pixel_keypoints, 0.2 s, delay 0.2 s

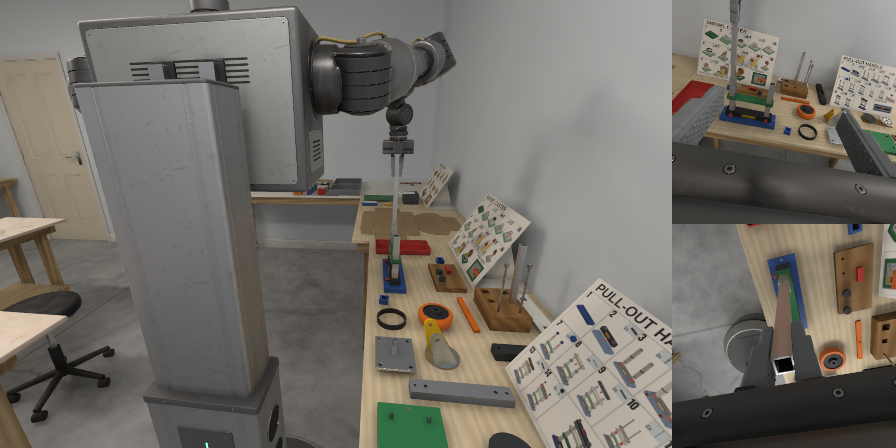R 229 -192 1131, 2 94 33, 99 2 -12, 16. L -226 -177 1030, 98 17 -8, -13 33 -94, 110. Base. Camera 1353, -2 -94 -33

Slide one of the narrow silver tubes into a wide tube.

R560402519555449518561449520 L401414500 B500500500
